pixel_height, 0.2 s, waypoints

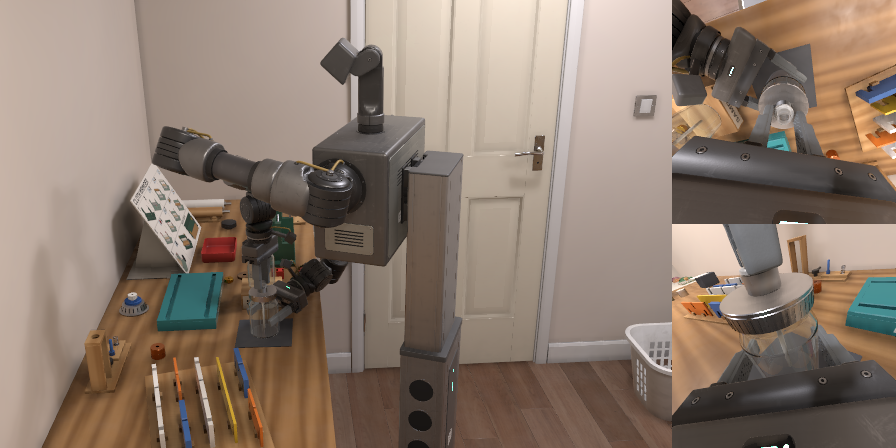R -211 959 1773, -68 24 -69, -71 0 70, 79. L -207 861 1778, 0 100 0, -42 0 -91, 30. Base. Camera 1016, 0 37 93, 100 1 0

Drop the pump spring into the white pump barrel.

R261315057500500500492 L261278165500500500500 B500500500
